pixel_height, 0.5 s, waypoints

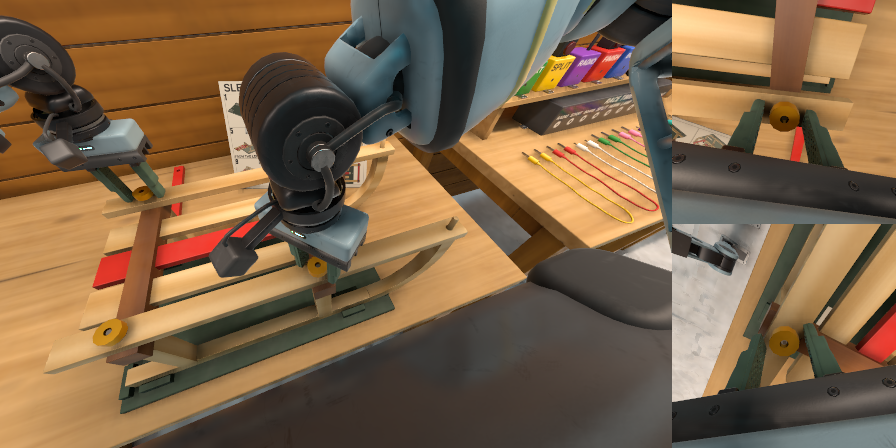R -26 290 151, 0 100 0, -88 0 48, 42. L -354 290 301, 0 100 0, -97 0 -23, 42. Base. Head -20 52. Camera 514, 0 79 62, 100 0 0

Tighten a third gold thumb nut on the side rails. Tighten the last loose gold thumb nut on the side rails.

R317265225500380500500 L141191225500380500500 B500500500
